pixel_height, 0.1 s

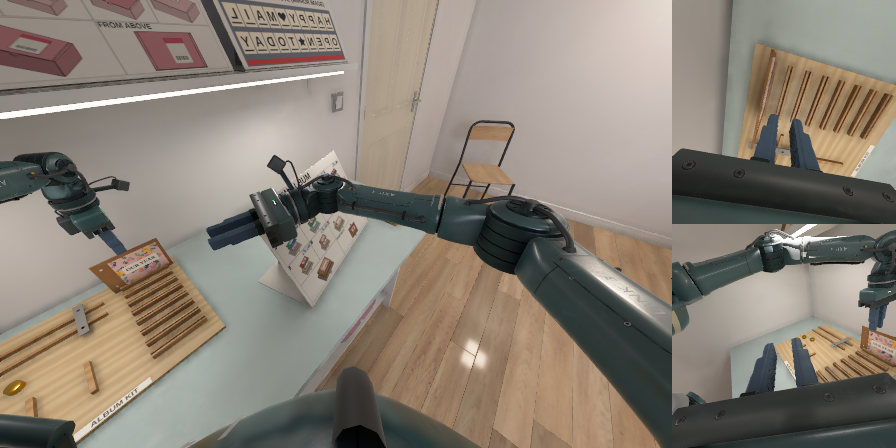R -198 251 276, -87 10 -47, -48 0 88, 20. L -546 397 399, 3 100 0, 78 -2 -63, 16. Base. Head 4 39. Camera 558, 0 63 78, 100 0 0

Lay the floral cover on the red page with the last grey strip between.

R216236307500500500500 L109244158498504502500 B500500500 E500499
